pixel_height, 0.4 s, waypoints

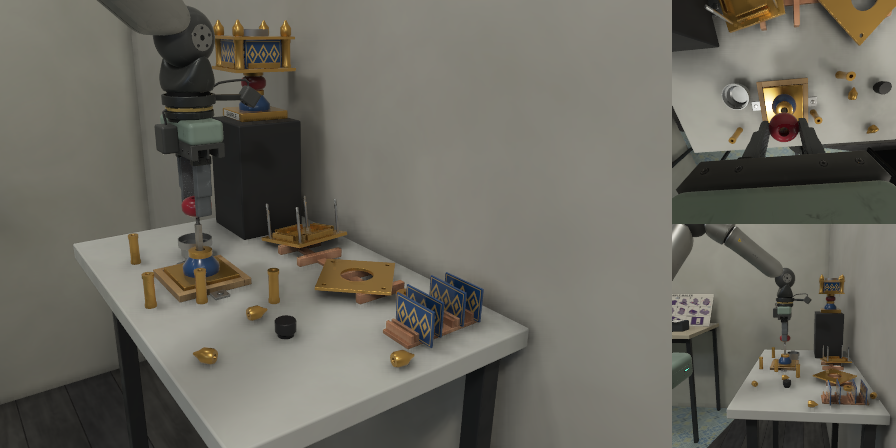R -195 238 785, 0 100 0, 57 0 -82, 41. Base. Camera 357, 0 32 95, 100 -1 0

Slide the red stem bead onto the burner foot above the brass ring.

R197230077500500500490 B500500500
